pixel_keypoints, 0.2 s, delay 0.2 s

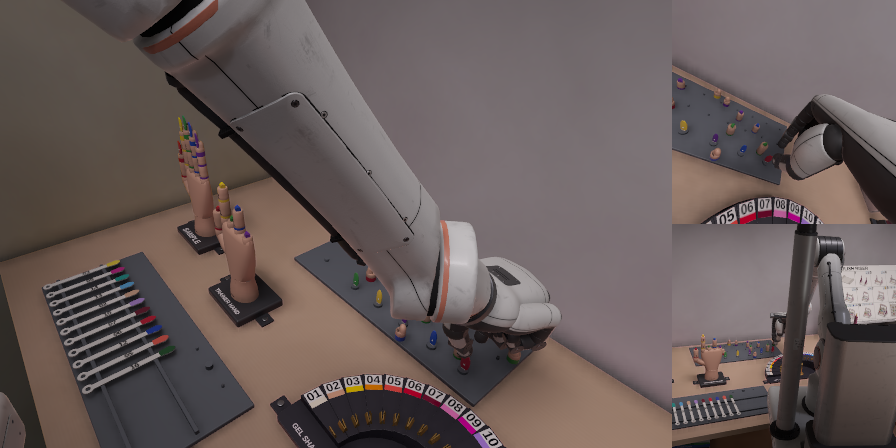R 195 162 618, 6 73 68, 83 -41 37, 3, tips 21 48 176, 22 83 178, 9 62 106, -14 57 94, -31 55 85. Base. Camera 548, 2 -84 -54

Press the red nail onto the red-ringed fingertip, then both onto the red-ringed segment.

R647595514626681511639667513t500500500i500501500m500500500l501500500 B500500500
